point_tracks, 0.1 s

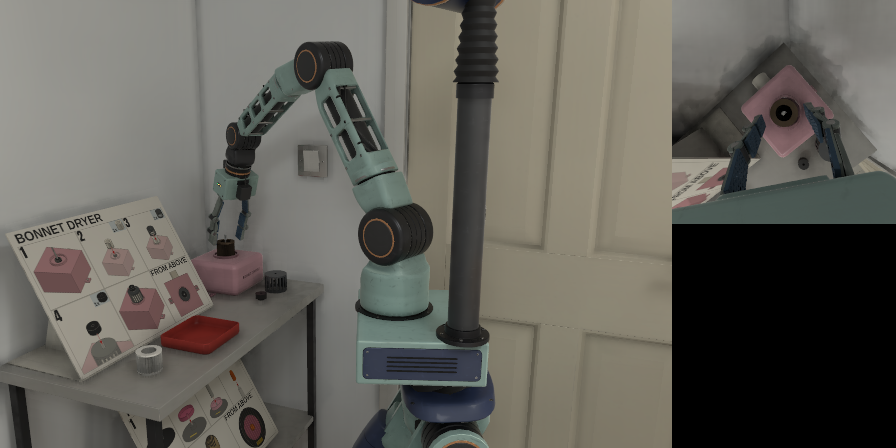R -287 27 1583, -23 86 46, 74 -15 65, 70. Base. Camera 527, 0 -97 -22
0: (232.9, 193.0, 1.528)
1: (211.3, 236.0, 1.554)
2: (240.5, 230.5, 1.612)
base: (0.000, 0.000, 0.000)

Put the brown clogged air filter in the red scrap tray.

0: (232.0, 200.4, 1.538)
1: (210.4, 242.9, 1.563)
2: (239.5, 237.3, 1.622)
